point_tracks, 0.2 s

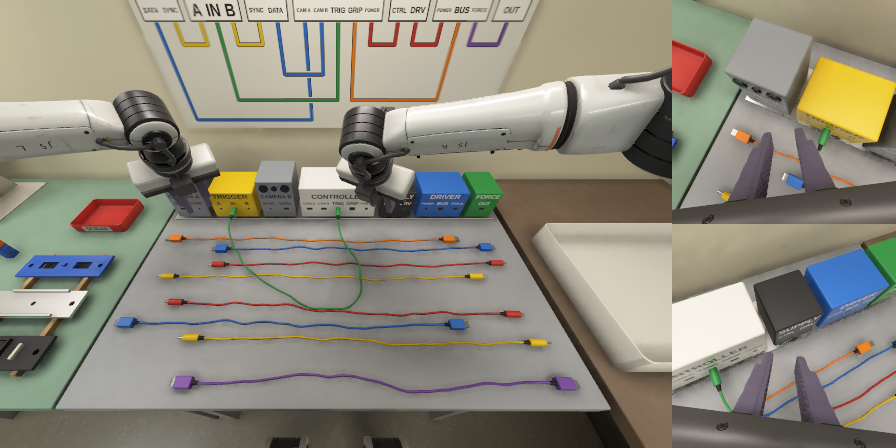R 106 -47 572, 27 27 93, 85 40 -36, 30. L -317 -47 573, -23 35 91, 85 -38 37, 30. Base. Head 0 48. Camera 498, 0 -67 -74
0: (375.2, 180.3, 0.460)
1: (371.4, 198.6, 0.581)
2: (391.4, 206.6, 0.563)
10: (179.9, 175.0, 0.465)
11: (208.3, 198.8, 0.583)
12: (185.3, 206.5, 0.564)
base: (0.000, 0.000, 0.000)
head: (0.001, 0.837)

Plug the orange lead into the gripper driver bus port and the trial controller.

0: (385.8, 179.7, 0.461)
1: (384.7, 198.9, 0.579)
2: (403.5, 209.0, 0.557)
10: (176.4, 176.4, 0.465)
11: (201.0, 200.0, 0.582)
12: (178.6, 209.7, 0.559)
head: (0.002, 0.837)
